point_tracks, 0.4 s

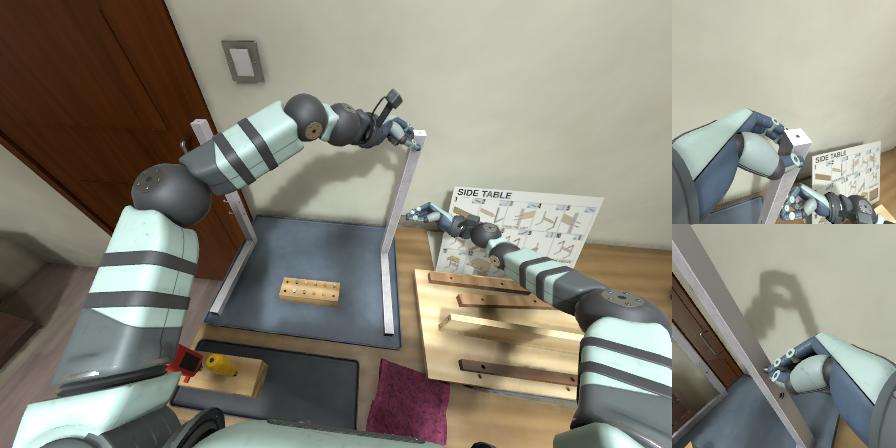R 220 -23 670, -98 17 11, -7 -79 60, 0, tips 14 35 104, 20 39 104, 5 39 105, -8 36 47. L 178 -184 504, 87 40 29, -12 74 -66, 19, tips 13 -22 104, 20 -54 106, 5 -53 105, -8 -36 47. Base. Head 6 48. Camera 699, 0 -67 -74
0: (450.2, 208.1, 0.656)
1: (409.4, 217.9, 0.663)
2: (407.6, 212.7, 0.676)
3: (0.014, 0.035, 0.104)
4: (0.020, 0.039, 0.104)
5: (0.005, 0.039, 0.105)
6: (-0.008, 0.036, 0.047)
10: (369.9, 112.5, 0.469)
11: (414.8, 145.9, 0.492)
12: (412.9, 137.1, 0.517)
13: (0.013, -0.022, 0.104)
14: (0.020, -0.054, 0.106)
15: (0.005, -0.053, 0.105)
16: (-0.008, -0.036, 0.047)
base: (0.000, 0.000, 0.000)
head: (0.097, 0.835)

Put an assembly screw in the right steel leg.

0: (447.5, 207.9, 0.656)
1: (406.8, 217.8, 0.664)
2: (405.1, 212.6, 0.676)
3: (0.014, 0.041, 0.102)
4: (0.019, 0.036, 0.103)
5: (0.005, 0.036, 0.103)
10: (369.9, 112.2, 0.469)
11: (414.5, 143.9, 0.496)
12: (413.3, 138.6, 0.512)
13: (0.022, -0.069, 0.073)
14: (0.016, -0.026, 0.092)
15: (0.004, -0.029, 0.091)
